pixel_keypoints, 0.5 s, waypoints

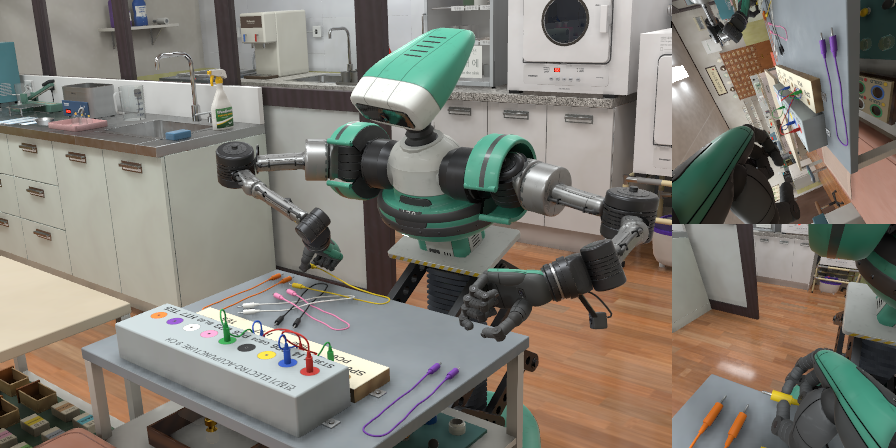R -63 111 1920, -36 73 57, 65 -25 72, 0, tips 17 36 106, 19 57 107, 6 45 63, -10 42 56, -22 42 51. L 209 167 1205, -72 59 -36, 56 20 -80, 11, tips 17 -28 106, 17 -66 107, 7 -44 74, -10 -41 66, -21 -39 60. Base. Camera 676, -5 -96 -28

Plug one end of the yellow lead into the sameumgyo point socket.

R490504497471558500475556497t501506498i501494497m500499501r500500500l500500500 L684589500642667498626655502t500500500i500500500m500500500l499500499 B500500500
